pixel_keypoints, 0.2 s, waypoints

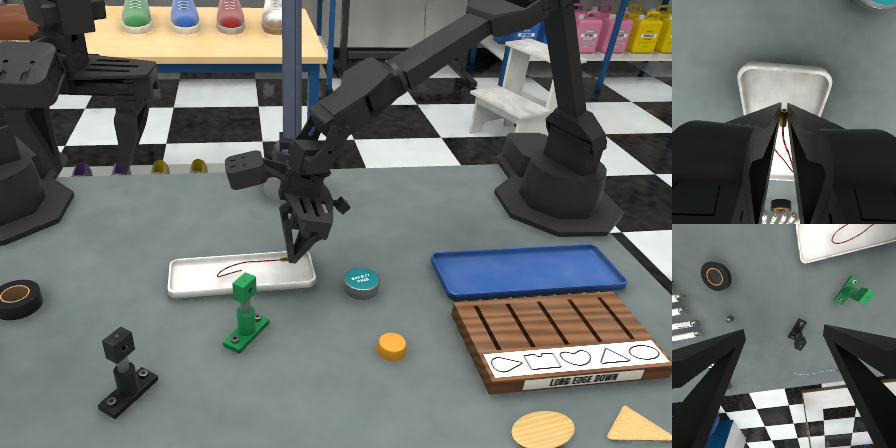R -250 -62 588, -5 85 53, 100 2 5, 66. L -62 43 810, -27 84 48, 21 53 -82, 5. Camera 514, 5 -84 -54

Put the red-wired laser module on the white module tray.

R231231500212406500298410500 L476435502456552504454540499
